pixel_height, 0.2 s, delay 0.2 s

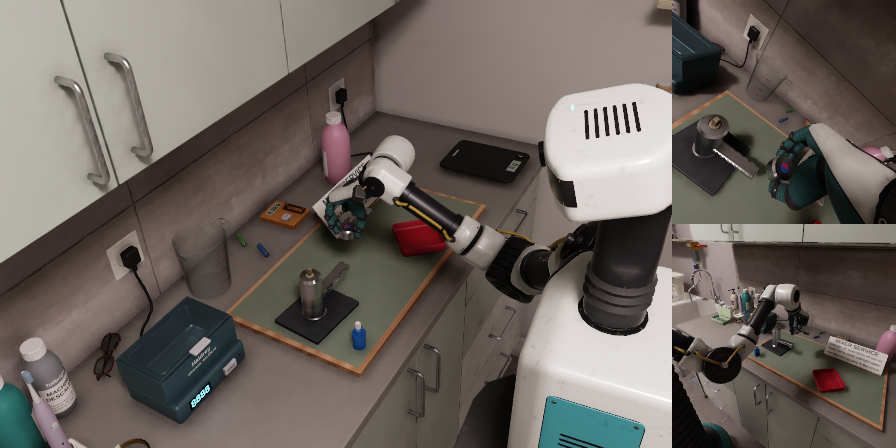R -36 850 1151, -1 100 0, -86 -1 52, 31, tips 15 22 124, 24 68 125, 6 68 125, -10 43 56, -22 41 51. Base. Camera 1022, -4 59 81, 100 7 0

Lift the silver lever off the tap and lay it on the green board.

R366240100500500500485t501522494i498488497m500491497r500500500l500500500 B500500500
